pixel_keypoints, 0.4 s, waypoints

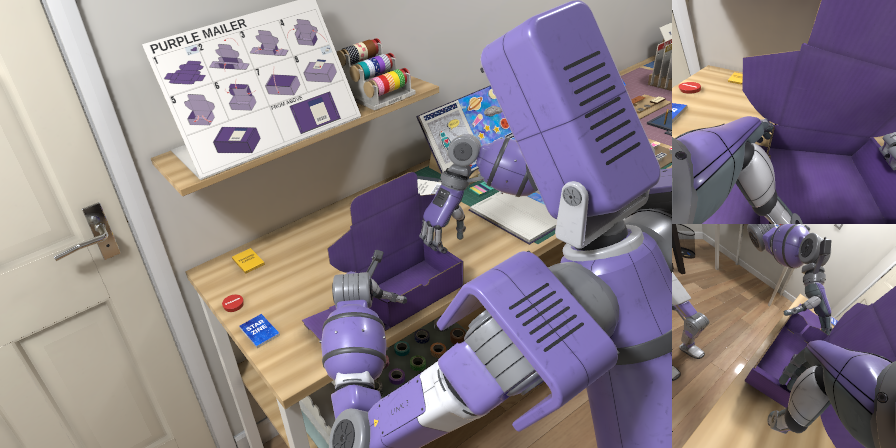R 269 42 1380, 29 74 60, -79 54 -28, 39, tips 15 17 124, 21 72 124, 4 71 123, -13 76 121. L 98 153 1324, 67 30 68, 66 18 -73, 96, tips 16 31 112, 21 -126 111, 4 -126 113, -12 -126 108. Base. Camera 1736, -12 -82 -56

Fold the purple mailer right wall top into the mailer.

R603468502625513503603537501t500500500i501509502m499512505r500500500 L508583504561614505524591504t489490504i501506503m500500500r500500500 B500500500
